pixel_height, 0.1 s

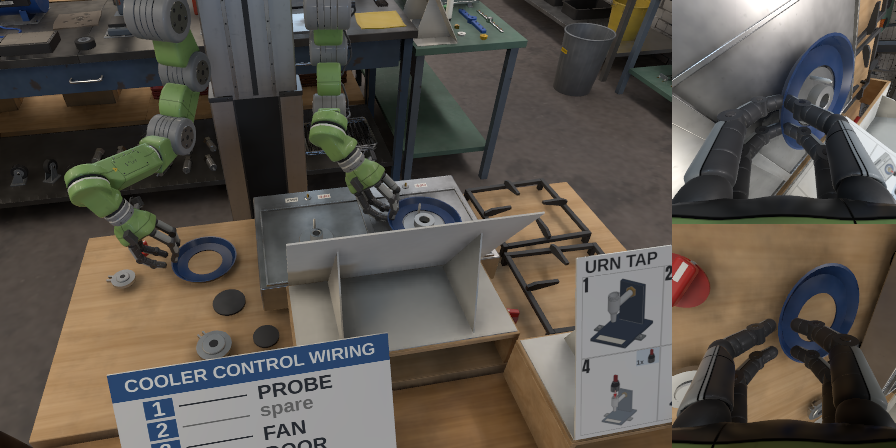R -412 841 836, 43 90 7, 89 -44 15, 15, tips 18 -16 147, 18 15 146, -18 15 146, -18 -16 146. L 128 768 909, 59 77 -22, 73 -63 -27, 0, tips 18 5 146, 18 -7 145, -18 -6 145, -18 5 145. Base. Camera 880, 0 66 75, 100 1 0

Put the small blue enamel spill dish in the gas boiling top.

R170258026500500500501t500500500i500500500m500500500r500500500 L390212109503500508501t500473482i500536474m499536475r500465474 B500500500
